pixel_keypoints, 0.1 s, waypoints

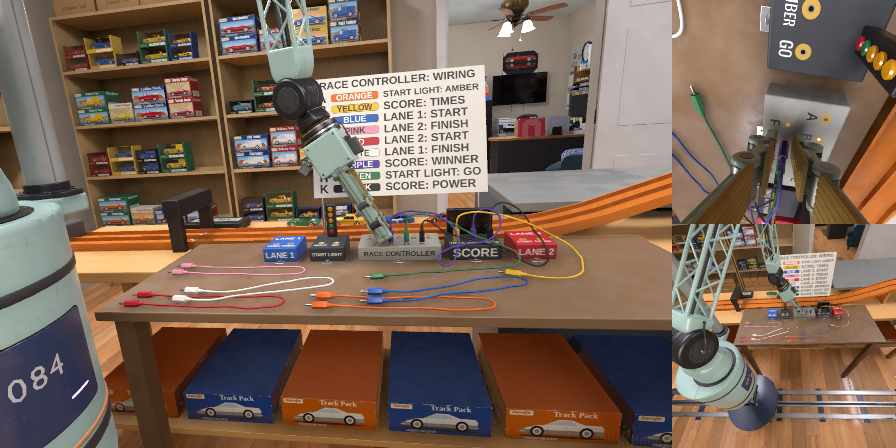R 101 12 884, 54 83 12, 16 -24 96, 20. Base. Camera 303, -7 -97 -25

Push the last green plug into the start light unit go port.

R514412495540484494540482487 B499500500
